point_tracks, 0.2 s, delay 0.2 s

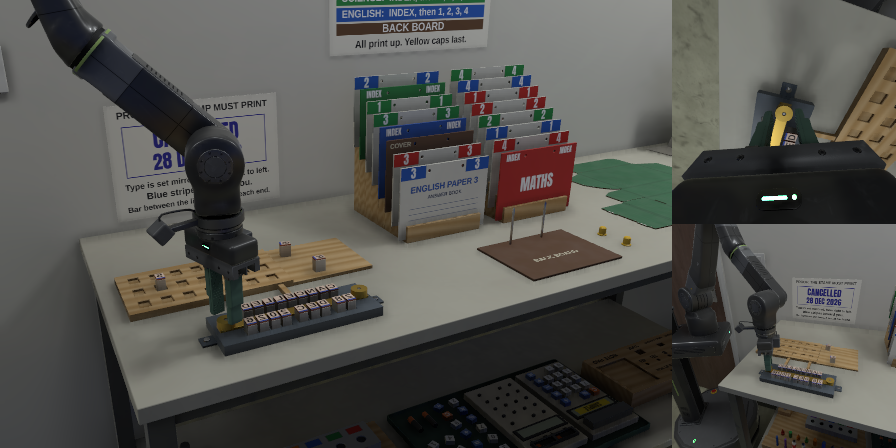R -159 124 921, 0 93 36, -72 -25 65, 31. Base. Camera 1343, 0 -93 -36
0: (218.8, 231.6, 0.878)
1: (235.7, 314.9, 0.905)
2: (214.1, 302.9, 0.938)
base: (0.000, 0.000, 0.000)

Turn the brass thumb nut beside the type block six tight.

0: (219.3, 231.9, 0.877)
1: (242.6, 308.1, 0.924)
2: (206.8, 309.9, 0.919)
